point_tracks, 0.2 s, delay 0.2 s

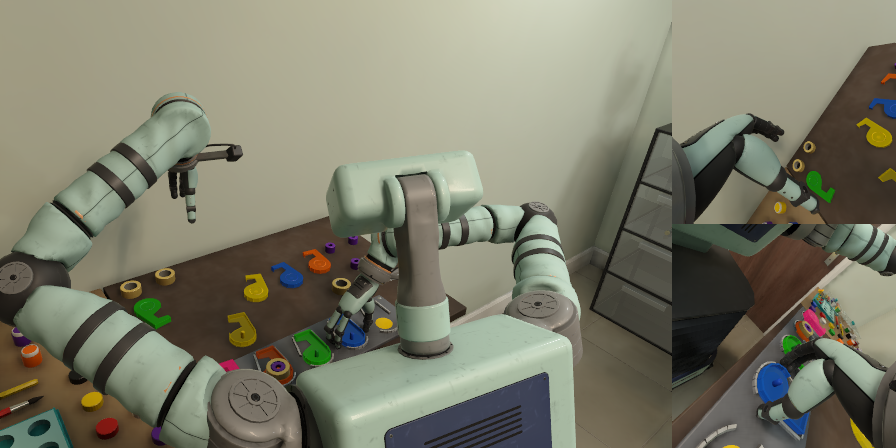R 30 208 1001, -6 87 49, -78 26 -57, 58, tips 13 4 105, 18 75 106, 3 74 105. L -260 -34 918, -6 87 49, 43 46 -78, 81, tips 13 10 103, 18 -89 104, 3 -90 105. Base. Camera 689, 6 -87 -49
0: (356.0, 281.2, 0.943)
1: (366.4, 325.7, 1.024)
2: (334.6, 341.5, 0.979)
3: (0.013, 0.004, 0.105)
4: (0.018, 0.075, 0.106)
5: (0.003, 0.074, 0.105)
10: (178.5, 137.4, 0.860)
11: (190.7, 216.7, 0.879)
12: (178.5, 191.3, 0.957)
13: (0.013, 0.010, 0.103)
14: (0.018, -0.089, 0.104)
15: (0.003, -0.090, 0.105)
base: (0.000, 0.000, 0.000)

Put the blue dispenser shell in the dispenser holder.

0: (356.7, 273.4, 0.935)
1: (368.0, 318.5, 1.017)
2: (334.2, 335.0, 0.970)
3: (0.013, 0.002, 0.104)
4: (0.018, 0.076, 0.105)
5: (0.004, 0.077, 0.105)
10: (178.4, 137.3, 0.860)
11: (190.7, 216.7, 0.879)
12: (178.5, 191.1, 0.957)
